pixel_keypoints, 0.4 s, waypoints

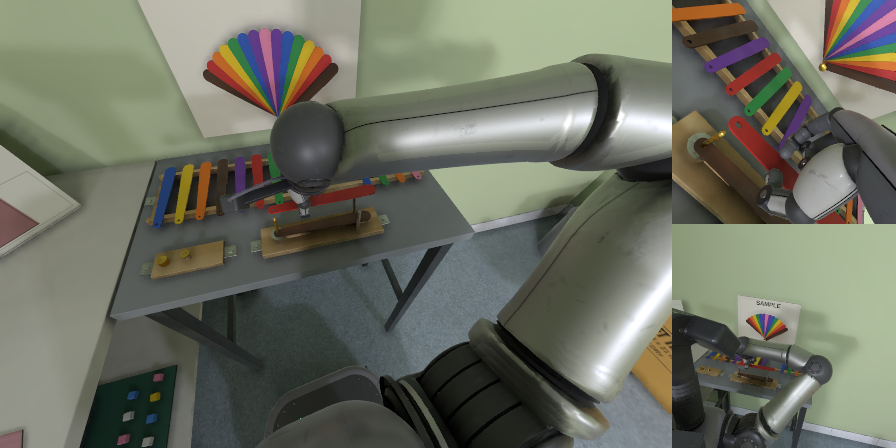R -57 -33 406, 1 61 79, -25 -77 59, 7, tips 15 25 90, 15 52 92, 5 37 53, -8 36 47. Base. Camera 390, 0 -61 -79

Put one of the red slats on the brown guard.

R457388526466484524464470513t501505498i501495498m500500501r500500500 B500500500
